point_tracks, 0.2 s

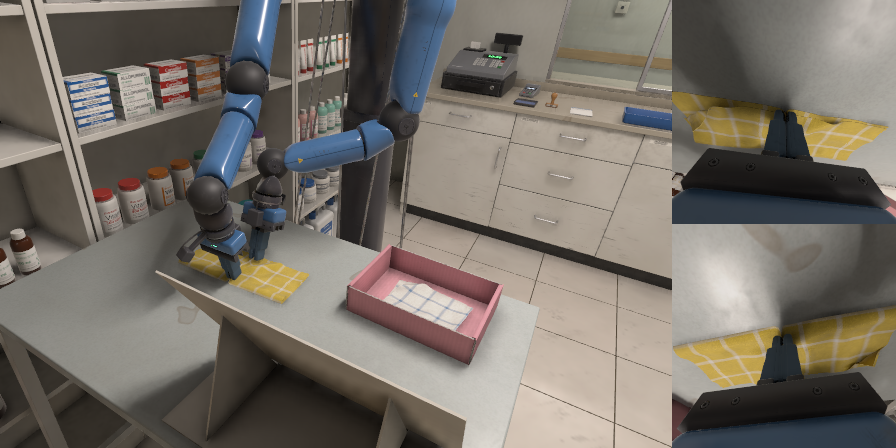R -236 110 998, 7 74 67, -88 -27 39, 2. L -194 73 1063, -21 96 21, 88 28 -39, 5. Base. Camera 1439, 4 -87 -50
0: (219.5, 232.8, 0.918)
1: (236.2, 272.3, 0.993)
2: (228.6, 269.3, 1.002)
10: (264.5, 205.7, 1.038)
11: (260.0, 254.6, 1.058)
12: (251.7, 251.4, 1.068)
base: (0.000, 0.000, 0.000)

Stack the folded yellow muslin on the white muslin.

0: (219.6, 231.8, 0.918)
1: (235.9, 271.2, 0.994)
2: (229.1, 268.5, 1.002)
10: (264.3, 205.5, 1.037)
11: (260.2, 254.5, 1.057)
12: (251.4, 251.1, 1.068)
